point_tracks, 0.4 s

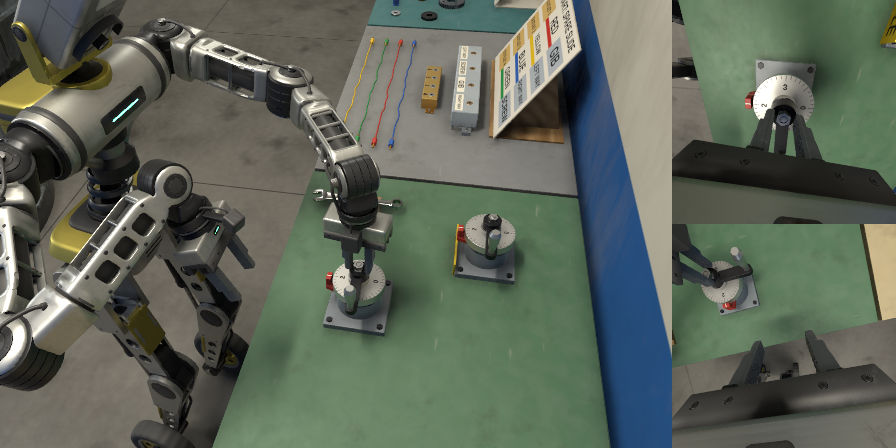R -157 87 922, 41 70 58, -23 70 -68, 58. L 42 72 1040, 4 71 71, 94 22 -27, 27. Base. Camera 1780, -4 -70 -71
0: (198.2, 225.2, 0.852)
1: (246.8, 259.0, 0.948)
2: (230.4, 295.5, 0.895)
10: (356.8, 215.8, 0.955)
11: (370.1, 265.5, 1.033)
12: (345.7, 259.5, 1.046)
base: (0.000, 0.000, 0.000)

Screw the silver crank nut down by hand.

10: (357.0, 215.9, 0.955)
11: (363.1, 263.9, 1.037)
12: (352.7, 261.2, 1.043)
